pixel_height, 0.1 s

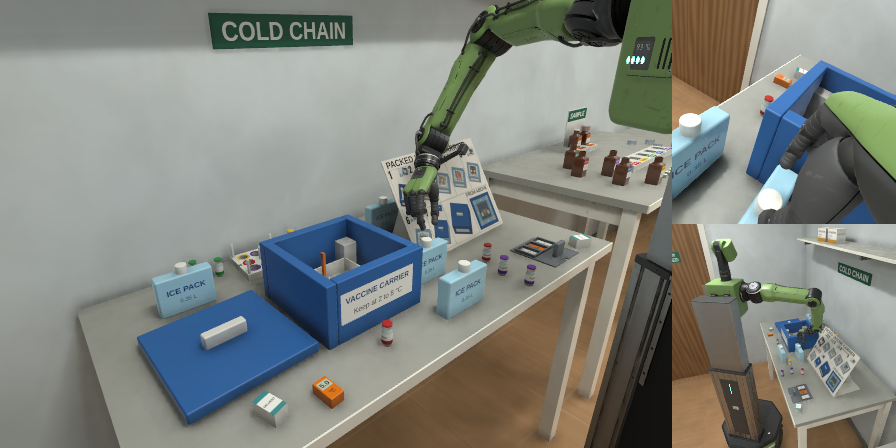R 211 393 930, 14 95 -27, -66 -11 -74, 26, tips 15 18 124, 16 75 125, 6 43 74, -10 40 66. Base. Camera 548, -1 39 92, 100 4 0

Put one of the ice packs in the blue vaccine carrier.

R426224151505499502501t500500500i500500500m500500500r500500500 B500500500
